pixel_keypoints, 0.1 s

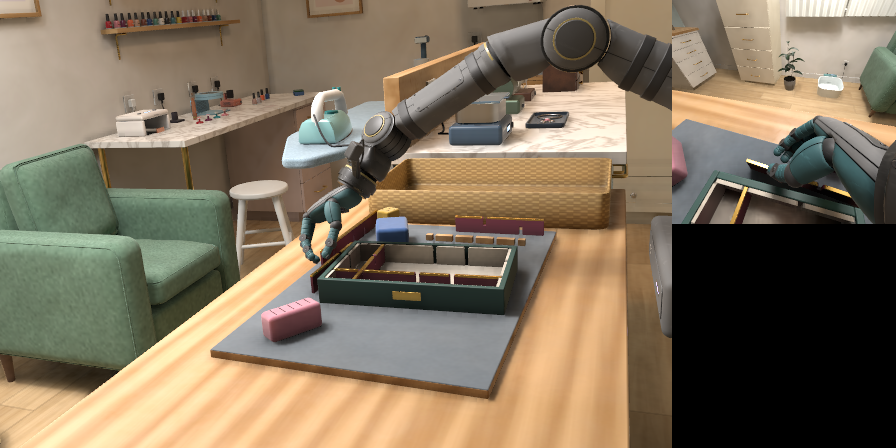R -25 45 1071, -6 91 -42, -83 19 53, 12, tips 13 28 104, 18 52 105, 4 52 105. Base. Camera 409, -8 -95 -29

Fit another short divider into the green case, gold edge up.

R488448499493548497474553500t500499500i500500500m500500500 B500500500
